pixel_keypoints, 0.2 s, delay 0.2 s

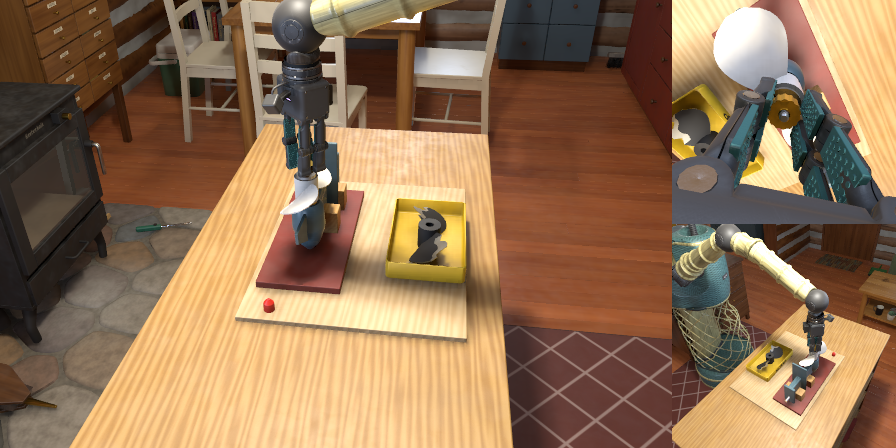R -52 -111 1121, 1 84 54, -56 -44 70, 26. Camera 720, -2 -84 -54

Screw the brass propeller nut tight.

R466305499467407507471400493
